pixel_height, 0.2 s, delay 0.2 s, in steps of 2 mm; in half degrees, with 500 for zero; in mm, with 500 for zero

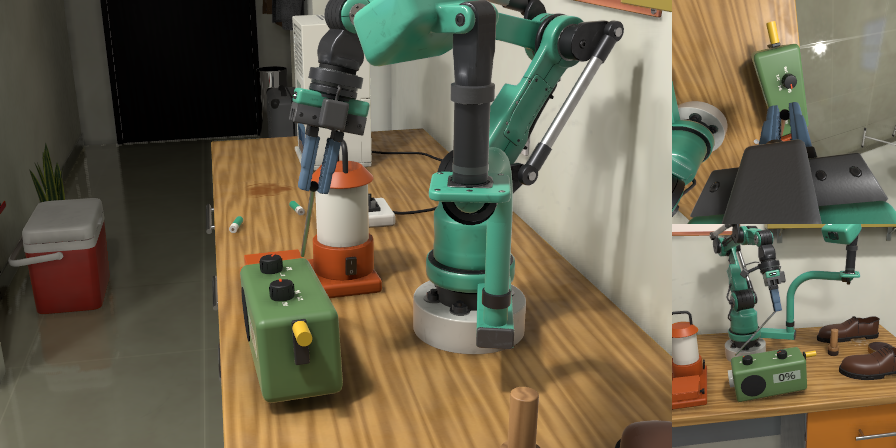R -30 263 866, -23 96 -18, -95 -26 -16, 10. Camera 1366, -1 34 94, 100 3 0

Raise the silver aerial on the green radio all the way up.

R320187549504500503497
